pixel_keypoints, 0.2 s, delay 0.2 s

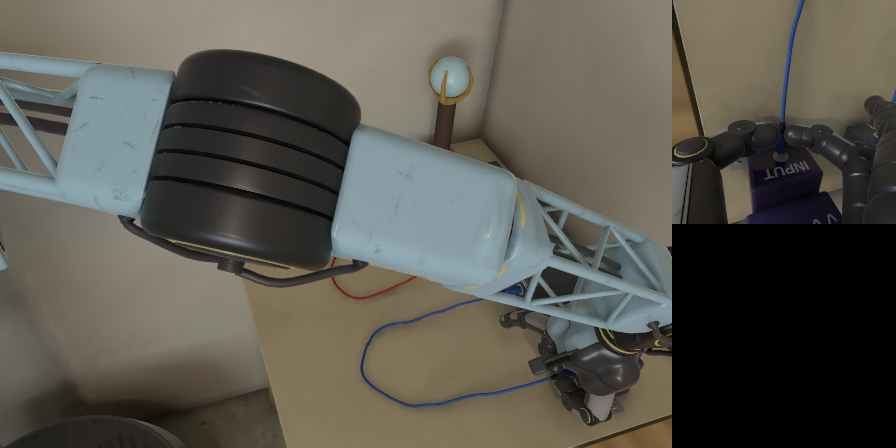R 312 214 833, -8 50 86, -29 -84 46, 3, tips 0 -16 157, 30 94 176, 0 10 159, -30 95 177. Base. Camera 757, -1 -74 -67

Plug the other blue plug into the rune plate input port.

R764679503727729504721710502t500517490i500500500m500473481r500500500 B500500500
